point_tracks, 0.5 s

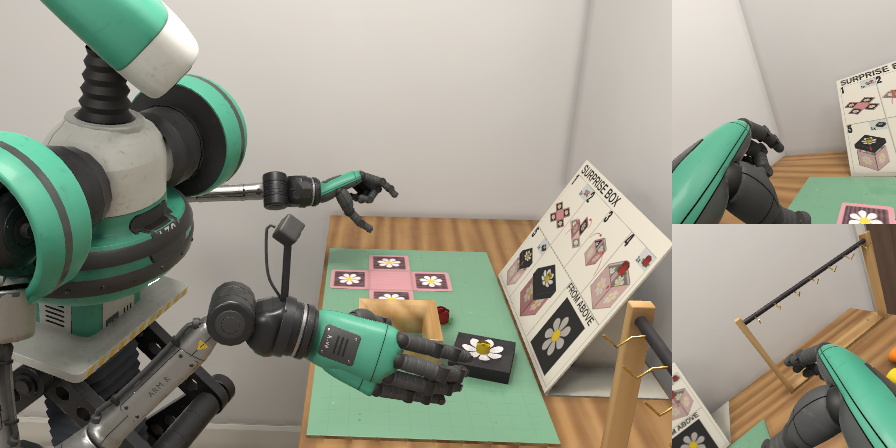R 97 136 797, 68 15 72, 68 26 -69, 96, tips 15 -12 123, 21 106 124, 4 106 125, -13 107 122, -28 104 102. L 91 -30 1436, 76 61 23, -59 79 -17, 51, tips 15 -2 124, 16 -92 125, 6 -44 75, -10 -40 66, -21 -39 60. Camera 654, 1 -93 -37
0: (350.4, 337.5, 0.710)
1: (382.9, 322.6, 0.837)
2: (459.6, 360.8, 0.757)
3: (0.015, -0.012, 0.123)
4: (0.021, 0.106, 0.124)
5: (0.004, 0.106, 0.125)
6: (-0.013, 0.107, 0.122)
7: (-0.028, 0.104, 0.102)
10: (335.2, 172.2, 1.407)
11: (369.1, 222.0, 1.429)
12: (388.7, 195.2, 1.442)
13: (0.015, -0.002, 0.124)
14: (0.016, -0.092, 0.125)
15: (0.006, -0.044, 0.075)
16: (-0.010, -0.040, 0.066)
17: (-0.021, -0.039, 0.060)

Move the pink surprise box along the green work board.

0: (350.5, 337.5, 0.710)
1: (383.0, 322.6, 0.837)
2: (459.7, 360.9, 0.757)
10: (310.7, 194.9, 1.402)
11: (335.8, 248.3, 1.435)
12: (361.7, 226.2, 1.429)
15: (0.006, -0.043, 0.075)
16: (-0.011, -0.040, 0.066)
17: (-0.020, -0.039, 0.060)
